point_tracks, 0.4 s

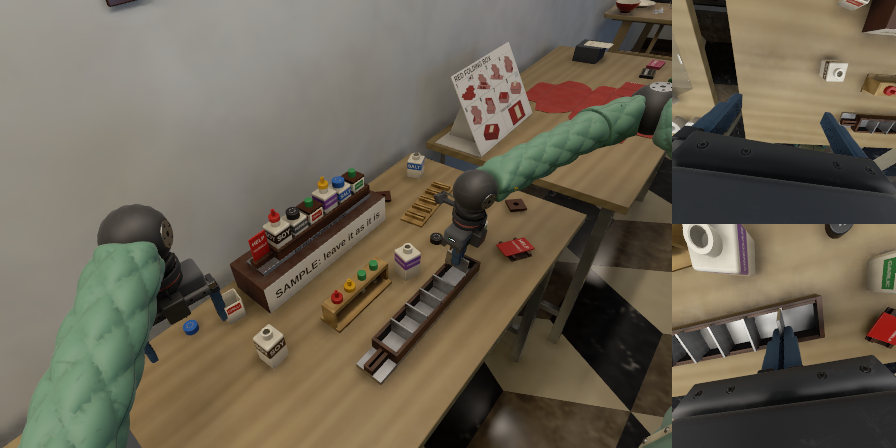R 293 83 990, 3 73 69, 68 -52 52, 3. L -242 177 669, 9 76 64, 79 -44 42, 110. Camera 807, -9 -76 -64
0: (465.8, 220.9, 0.907)
1: (453.8, 259.9, 0.984)
2: (458.9, 254.6, 0.996)
10: (159.9, 281.9, 0.593)
11: (222.8, 310.1, 0.696)
12: (147.5, 354.4, 0.642)

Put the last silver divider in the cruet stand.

0: (466.3, 223.1, 0.911)
1: (454.1, 261.4, 0.988)
2: (458.5, 256.8, 0.998)
10: (160.0, 281.8, 0.593)
11: (222.8, 310.0, 0.697)
12: (147.6, 354.4, 0.642)
